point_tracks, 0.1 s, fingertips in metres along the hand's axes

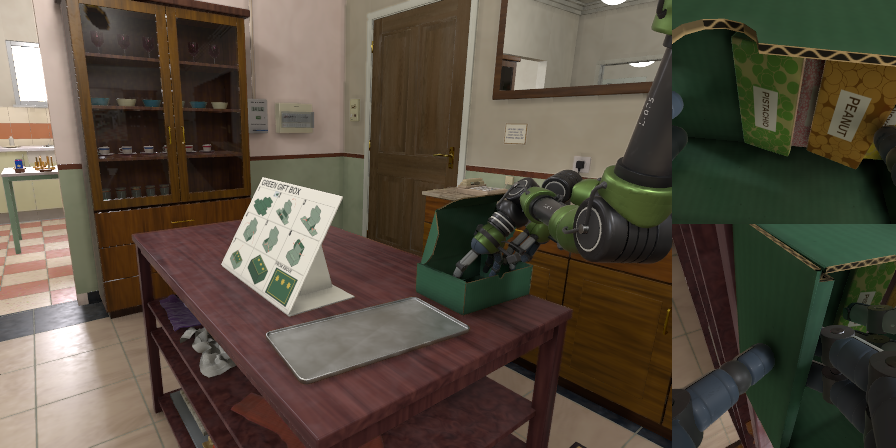R 476 107 1117, -59 79 17, -63 -33 -70, 8, tips 0 -14 145, 12 11 147, -12 11 146. L 348 132 1056, -18 81 55, -87 14 -48, 112, tips 0 64 147, 12 -66 147, -12 -65 147. Base. Camera 431, 1 -97 -24
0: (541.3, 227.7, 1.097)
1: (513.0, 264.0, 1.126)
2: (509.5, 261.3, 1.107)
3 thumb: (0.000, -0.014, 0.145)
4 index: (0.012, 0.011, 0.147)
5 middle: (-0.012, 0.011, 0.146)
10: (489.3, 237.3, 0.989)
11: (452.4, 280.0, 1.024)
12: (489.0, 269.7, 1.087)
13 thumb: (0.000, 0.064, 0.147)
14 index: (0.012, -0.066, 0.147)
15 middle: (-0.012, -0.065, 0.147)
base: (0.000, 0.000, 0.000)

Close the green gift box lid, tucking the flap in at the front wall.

0: (541.5, 227.6, 1.096)
1: (512.6, 263.5, 1.123)
2: (510.1, 261.5, 1.109)
3 thumb: (0.000, -0.005, 0.142)
4 index: (0.012, 0.004, 0.144)
5 middle: (-0.012, 0.004, 0.144)
10: (483.8, 239.3, 0.984)
11: (446.6, 282.3, 1.018)
12: (484.3, 271.5, 1.083)
13 thumb: (0.000, 0.066, 0.146)
14 index: (0.012, -0.065, 0.147)
